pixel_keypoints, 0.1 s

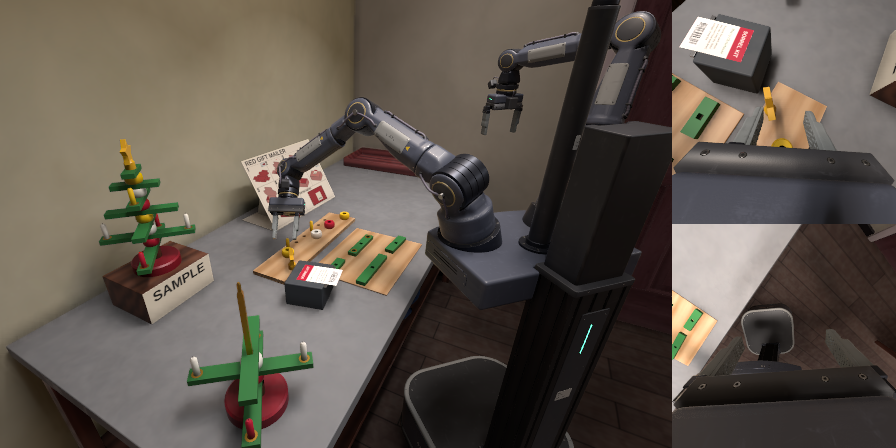R 574 -331 1254, 1 89 45, 96 -14 24, 110. L -163 36 1131, -5 96 -26, -100 -3 8, 53. Base. Camera 656, -1 -89 -45

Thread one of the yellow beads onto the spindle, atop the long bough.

R667305500645361500676357500 L453464534439515535460516533 B500500500
